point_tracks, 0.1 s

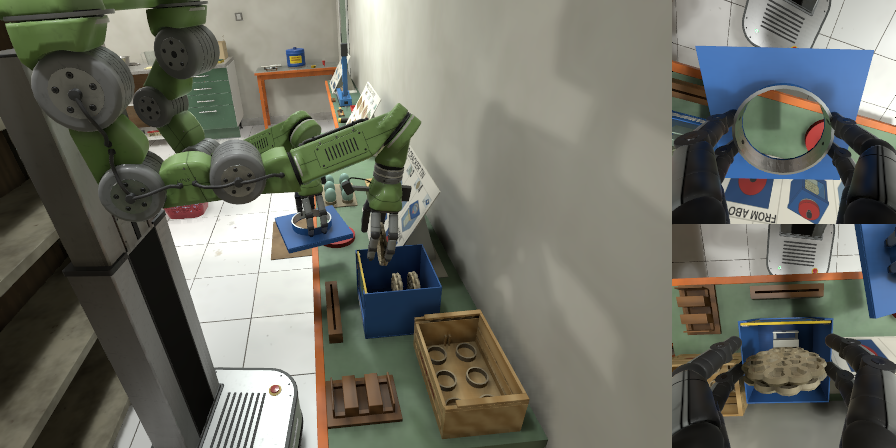R 89 36 879, -10 86 49, -6 -50 86, 93, tips 18 -55 146, 18 54 147, -18 56 147, -18 -56 146. L -67 -11 1095, 6 86 50, -32 -46 83, 96, tips 18 55 147, 18 -57 148, -18 -57 148, -18 55 148. Base. Camera 699, -6 -86 -51
0: (383.9, 190.4, 0.820)
1: (379.0, 253.8, 0.830)
2: (371.5, 226.4, 0.928)
3: (0.018, -0.055, 0.146)
4: (0.018, 0.054, 0.147)
5: (-0.018, 0.056, 0.147)
6: (-0.018, -0.056, 0.146)
10: (306.3, 179.1, 1.034)
11: (305.2, 209.9, 1.143)
12: (316.6, 229.0, 1.047)
13: (0.018, 0.055, 0.147)
14: (0.018, -0.057, 0.148)
15: (-0.018, -0.057, 0.148)
16: (-0.018, 0.055, 0.148)
base: (0.000, 0.000, 0.000)

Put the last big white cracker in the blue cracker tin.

0: (383.5, 194.2, 0.826)
1: (378.6, 257.1, 0.838)
2: (371.2, 229.2, 0.935)
4: (0.018, 0.055, 0.147)
5: (-0.018, 0.051, 0.147)
6: (-0.018, -0.050, 0.147)
10: (306.2, 179.0, 1.034)
11: (305.8, 210.9, 1.136)
12: (315.7, 227.5, 1.052)
13: (0.017, 0.019, 0.144)
14: (0.020, -0.009, 0.142)
15: (-0.016, -0.009, 0.141)
16: (-0.016, 0.012, 0.143)
